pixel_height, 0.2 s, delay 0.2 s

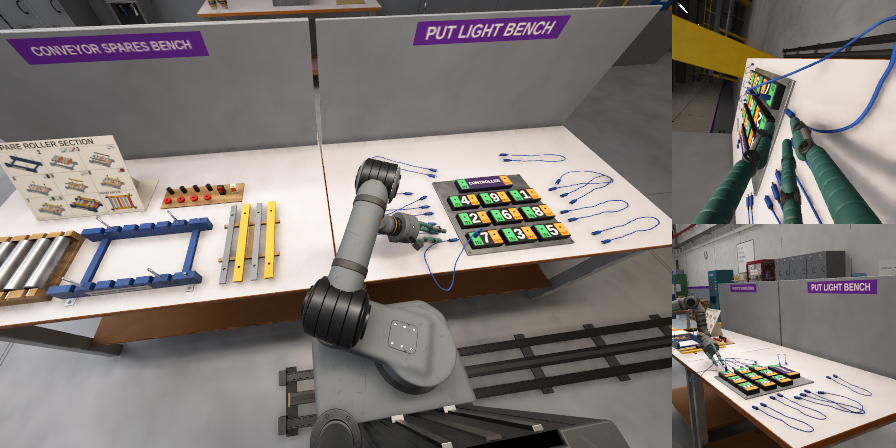R 377 740 472, 90 43 12, -9 45 -89, 29. Base. Head -8 55. Camera 787, 0 82 57, 100 0 0

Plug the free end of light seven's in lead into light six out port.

R447236031500500501500 B500500500 E499500
